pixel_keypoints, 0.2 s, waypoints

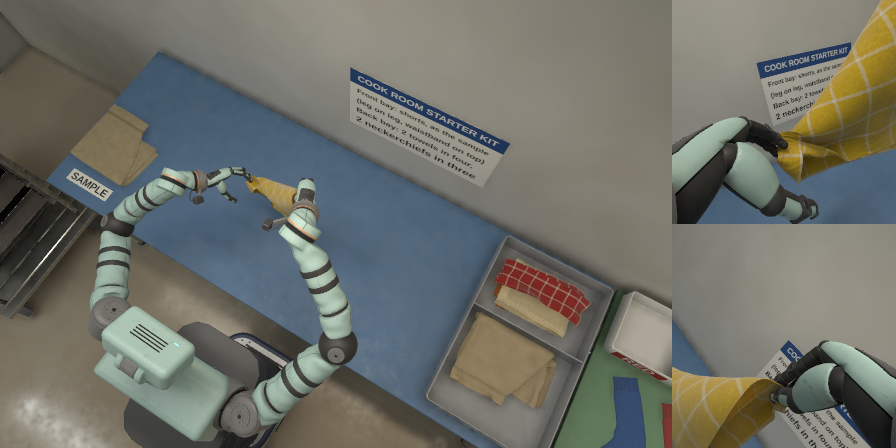R -78 -77 1217, -5 1 100, 21 -98 3, 0, tips 13 39 104, 19 44 106, 4 36 103. L -283 -103 1445, 57 48 66, -57 81 -10, 62, tips 12 -2 104, 18 -76 105, 3 -77 105. Base. Camera 1707, -2 -34 -94

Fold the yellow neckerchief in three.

R468447500467459500469447500t505532479i495473485m501492495 Lt500500500i500500500m500500500 B500500500
